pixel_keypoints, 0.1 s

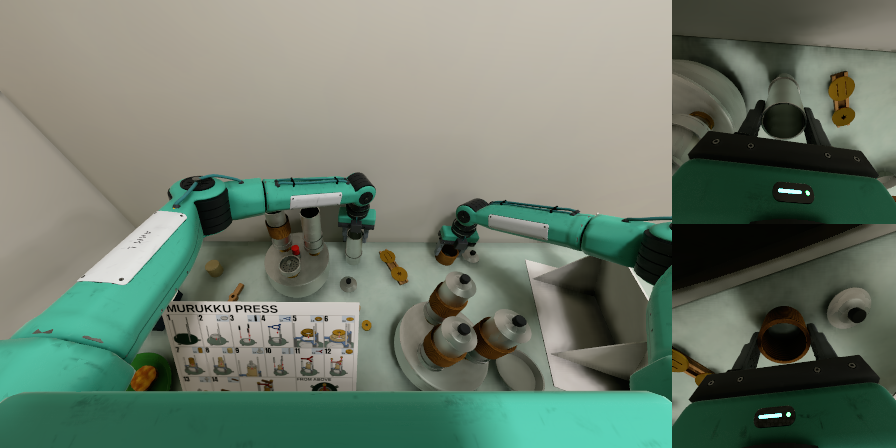R 414 106 831, 0 68 73, 99 9 -8, 66. L 64 47 761, 0 68 73, 99 9 -8, 55. Base. Head 0 47. Camera 719, 0 -68 -73

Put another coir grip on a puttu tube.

R623510500 L520482499527521500508519499 B500500500
